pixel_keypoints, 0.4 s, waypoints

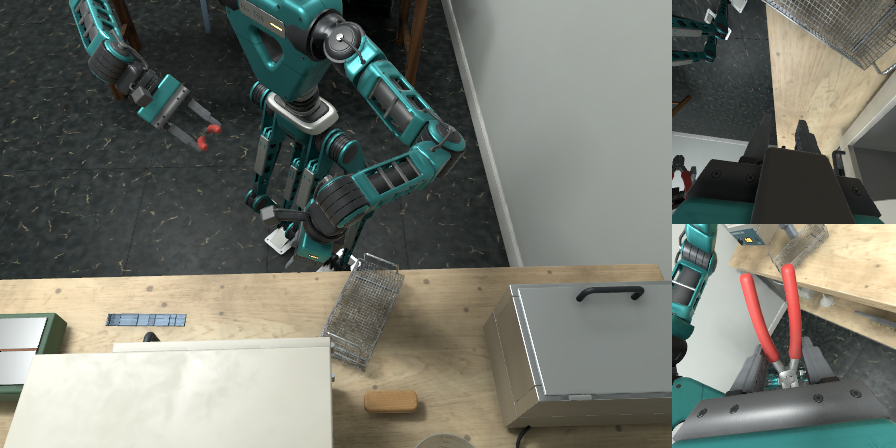R -260 -179 977, 72 56 41, -61 79 -2, 48. L -70 56 882, -38 42 82, -13 85 -50, 36. Camera 923, 0 -56 -83

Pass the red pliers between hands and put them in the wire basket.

R301282462353338505331365502 L460513491462596480469557489
